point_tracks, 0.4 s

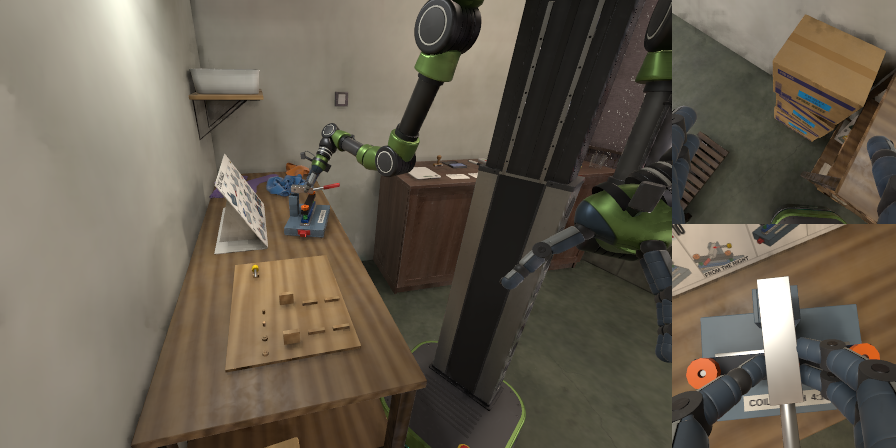R -119 -153 1283, -45 75 48, 10 -49 86, 17, tips 0 -19 144, 12 16 146, -12 16 146. L 277 95 347, -48 88 -5, -69 -34 64, 126, tips 0 75 145, 12 -74 147, -12 -74 147. Base. Camera 618, 2 -89 -45
0: (318.8, 162.1, 1.226)
1: (305.8, 188.2, 1.267)
2: (307.3, 184.7, 1.300)
3: (0.000, -0.019, 0.144)
4: (0.012, 0.016, 0.146)
5: (-0.012, 0.016, 0.146)
10: (626.5, 214.0, 0.353)
11: (512.2, 277.8, 0.394)
12: (670.4, 345.7, 0.300)
13: (0.000, 0.075, 0.145)
14: (0.012, -0.074, 0.147)
15: (-0.012, -0.074, 0.147)
base: (0.000, 0.000, 0.000)

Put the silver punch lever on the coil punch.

0: (317.5, 165.3, 1.221)
1: (305.8, 190.1, 1.278)
2: (306.9, 187.5, 1.297)
3: (0.000, 0.008, 0.132)
4: (0.012, -0.007, 0.134)
5: (-0.012, -0.007, 0.134)
10: (627.2, 214.4, 0.352)
11: (512.6, 278.1, 0.394)
12: (671.0, 346.3, 0.300)
